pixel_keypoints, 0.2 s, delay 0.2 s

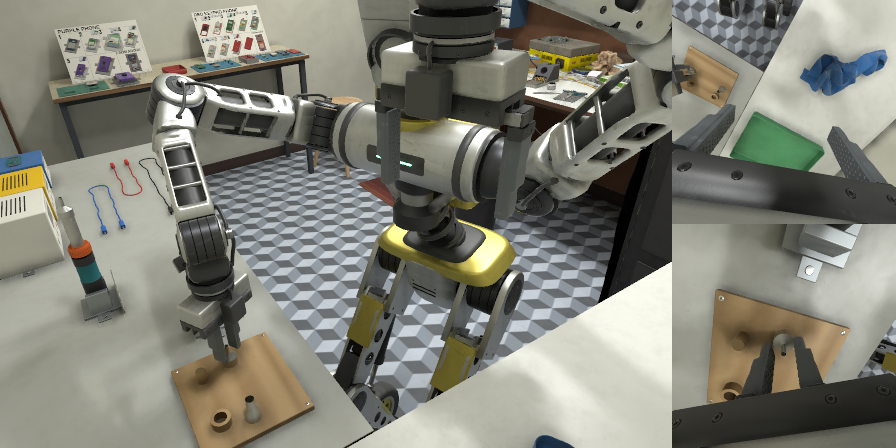R -179 202 794, 5 86 51, 50 -47 73, 24. L 100 -36 452, 5 86 51, 75 30 -58, 110. Base. Camera 614, -5 -86 -51

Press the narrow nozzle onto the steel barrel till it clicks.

R378596500387688511394676489 L614242500
